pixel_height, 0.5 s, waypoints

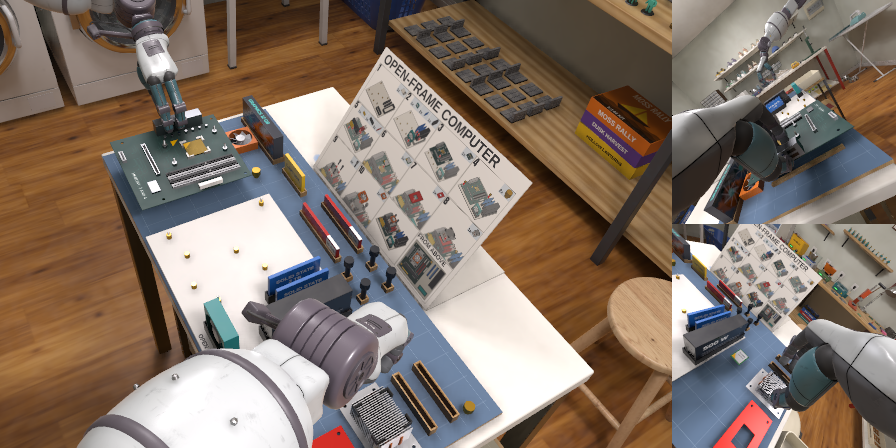R 93 745 397, 1 100 -1, 67 0 74, 48, tips 22 24 154, 30 92 155, 6 92 155. L -282 836 1006, 21 92 -33, -46 39 80, 18, tips 22 -40 153, 30 -78 155, 6 -79 155. Camera 926, 6 75 66, 100 -8 0

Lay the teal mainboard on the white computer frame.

R360371180500500500501t500500500i500500500m500500500 L206169114497499499485t504466486i499524491m501513494
